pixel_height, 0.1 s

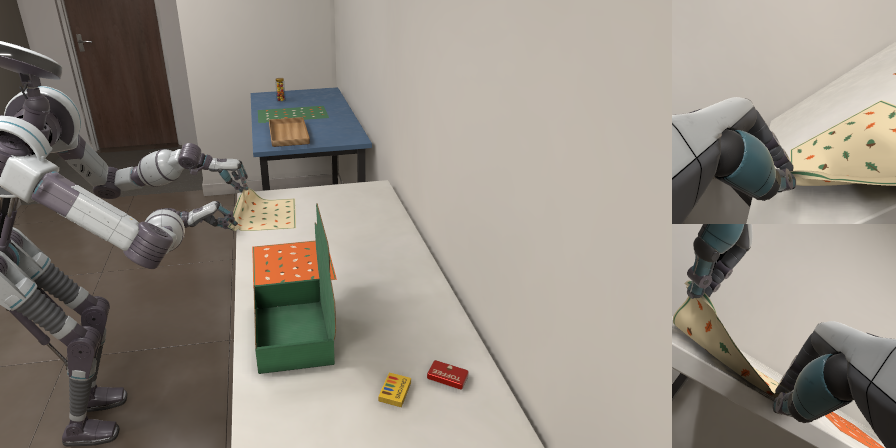R -443 1023 1954, 76 64 11, 63 -77 10, 0, tips 21 48 154, 25 66 155, 9 54 93. L -419 951 2155, 44 89 6, -88 45 -14, 0, tips 22 -47 154, 26 -65 155, 9 -56 78. Base. Camera 1041, -1 47 88, 100 3 0

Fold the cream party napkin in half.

Rt501512495i502485495m500499496 L242186090500500500501t501484495i502516494m500500500 B500500500
